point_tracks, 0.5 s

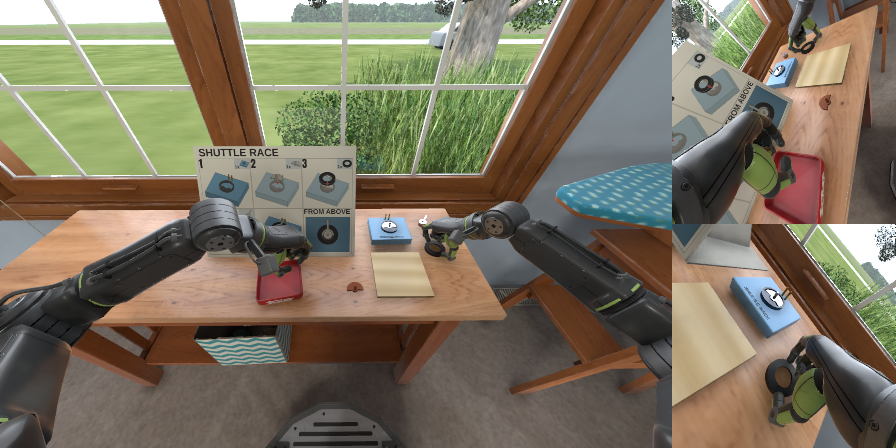R 294 74 665, 0 73 68, -43 -62 66, 31, tips 16 15 108, 16 79 109, 6 43 68, -10 40 61, -21 39 55. L -98 100 521, 1 73 68, -69 49 -53, 7, tips 18 -31 107, 18 -63 108, 6 -44 74, -10 -40 66, -21 -39 60. Base. Camera 507, 0 -74 -68
0: (447.8, 217.7, 0.583)
1: (440.4, 254.1, 0.648)
2: (427.9, 242.2, 0.682)
3: (0.016, 0.015, 0.108)
4: (0.016, 0.079, 0.109)
5: (0.006, 0.043, 0.068)
6: (-0.010, 0.040, 0.061)
7: (-0.021, 0.039, 0.055)
10: (284.8, 229.2, 0.439)
11: (288.3, 269.6, 0.514)
12: (297.5, 262.7, 0.528)
13: (0.018, -0.031, 0.107)
14: (0.018, -0.063, 0.108)
15: (0.006, -0.044, 0.074)
16: (-0.010, -0.040, 0.066)
17: (-0.021, -0.039, 0.060)
base: (0.000, 0.000, 0.000)

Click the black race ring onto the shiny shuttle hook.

0: (450.4, 200.4, 0.551)
1: (440.9, 238.7, 0.621)
2: (431.2, 230.5, 0.645)
3: (0.016, 0.024, 0.106)
4: (0.017, 0.070, 0.107)
5: (0.006, 0.044, 0.063)
6: (-0.010, 0.041, 0.057)
7: (-0.021, 0.041, 0.052)
10: (284.9, 229.2, 0.439)
11: (288.4, 269.6, 0.513)
12: (297.6, 262.7, 0.528)
